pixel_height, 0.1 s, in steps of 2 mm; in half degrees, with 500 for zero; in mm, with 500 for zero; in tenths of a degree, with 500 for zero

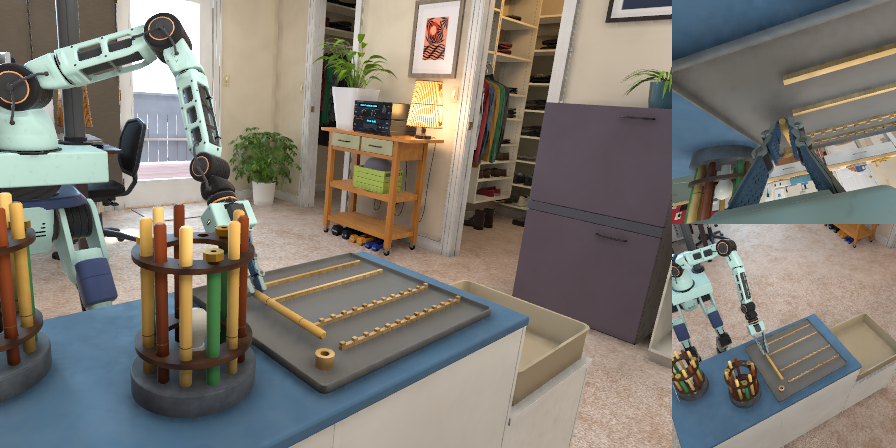R -143 383 930, 45 74 -50, 74 0 67, 15. Base. Camera 1131, 2 25 97, 100 -7 0

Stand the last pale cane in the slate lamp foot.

R251264397497490510485 B500500500
